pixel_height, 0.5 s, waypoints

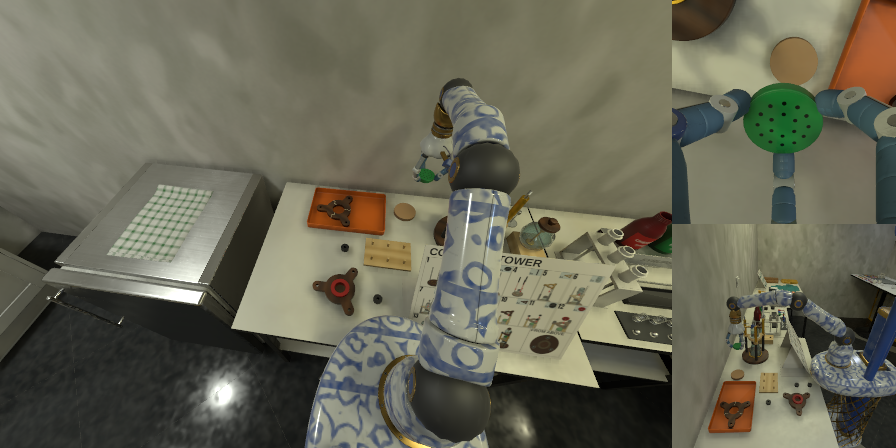R 291 554 619, 0 100 0, -90 0 43, 51, tips 0 -34 146, 29 16 146, -29 16 146. Base. Head 8 53. Camera 775, 0 80 60, 100 0 0

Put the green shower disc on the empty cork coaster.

R410196098501500500485t500513496i483490493m516491494
